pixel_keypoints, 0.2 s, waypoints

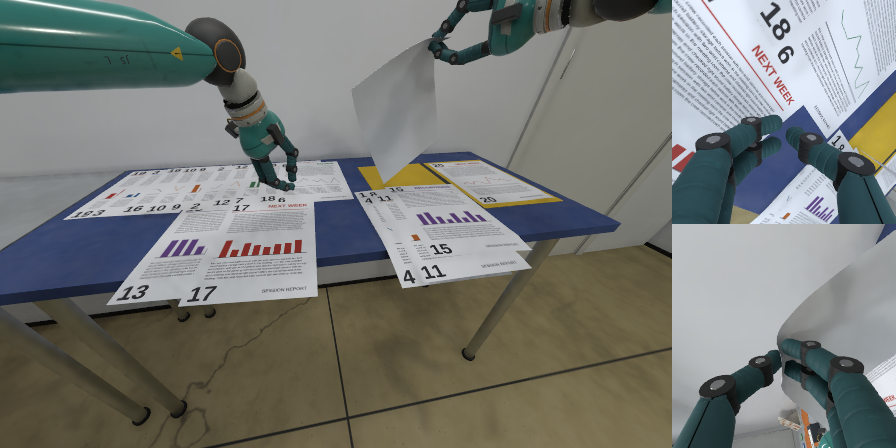R 198 -344 421, -62 -29 73, 12 88 45, 0, tips 0 -8 147, 12 6 148, -12 6 148. L -103 -96 483, 23 54 81, 47 -79 39, 3, tips 0 10 145, 12 -10 147, -12 -10 147. Base. Head 0 35. Camera 1042, 0 -82 -57

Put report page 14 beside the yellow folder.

R691223498613248504612267503t500507497i500496499m500495498 L424360499454428497450436502t500500500i500500500m500500500 B500500500
